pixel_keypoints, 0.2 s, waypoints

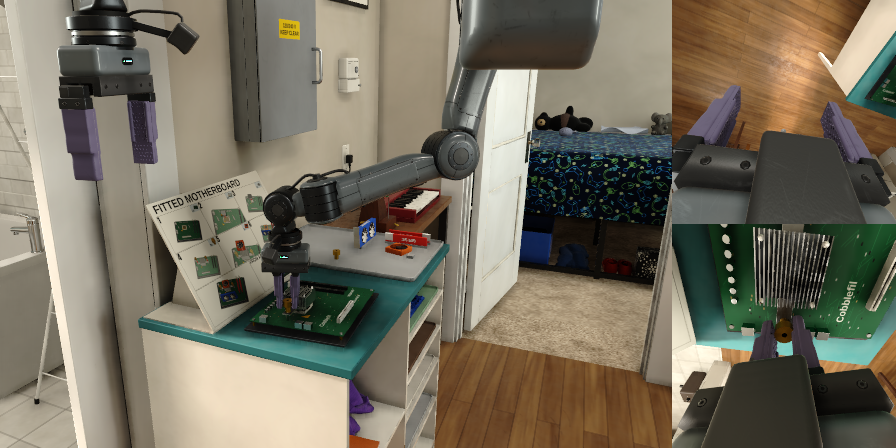R -102 162 1131, 1 96 28, 100 1 -6, 21. L -246 -72 609, 0 96 28, 24 -28 93, 94. Base. Camera 1321, 0 -96 -28

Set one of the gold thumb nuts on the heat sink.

R449534502445612508458617495 L270239500 B500500500
